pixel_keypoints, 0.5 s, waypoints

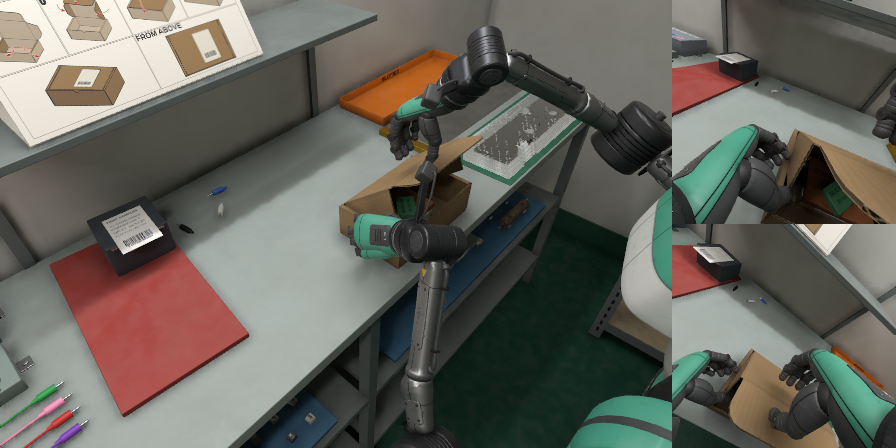R 139 -117 817, 7 77 64, -71 -41 57, 41, tips 15 21 124, 21 76 125, 4 76 125, -12 76 122, -27 79 109. L 84 1 869, 22 -3 98, 98 3 -22, 32, tips 13 -23 124, 23 -70 125, 4 -70 125, -12 -70 122, -28 -72 109. Base. Camera 1470, -3 -74 -67

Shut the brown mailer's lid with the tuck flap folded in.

R594343509595441525565412519t499492501i500501501r500500500l500500500 L533504508553503508533502506t504494499i497501500m500500500r500505500l500505500 B500500500
